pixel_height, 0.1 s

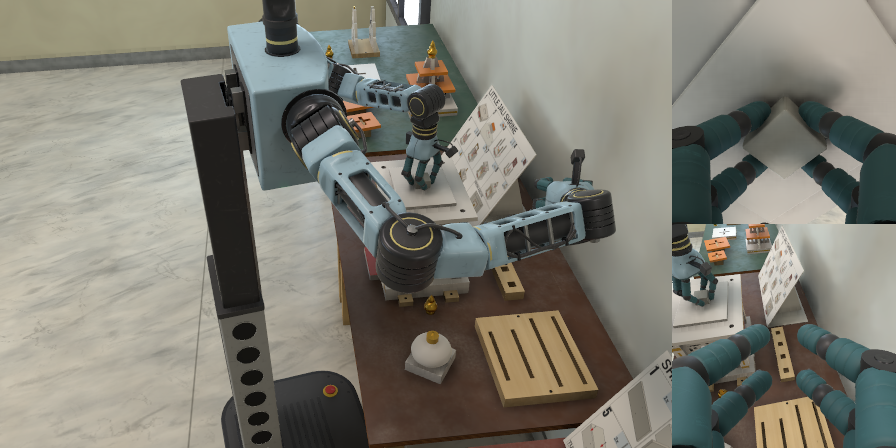R 398 735 1025, 8 44 90, 100 0 -9, 18, tips 19 -17 131, 19 17 131, -19 17 131, -19 -17 131. L 189 953 1392, 0 100 0, -64 0 -77, 17, tips 19 17 129, 19 -16 130, -19 -16 130, -19 17 130. Base. Camera 1198, -2 62 79, 100 3 0

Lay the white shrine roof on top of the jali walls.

R557191463500500500499t500500500i500500500m500500500 L421182236500500500486t499482491i500529483m500527485r500472484 B500500500
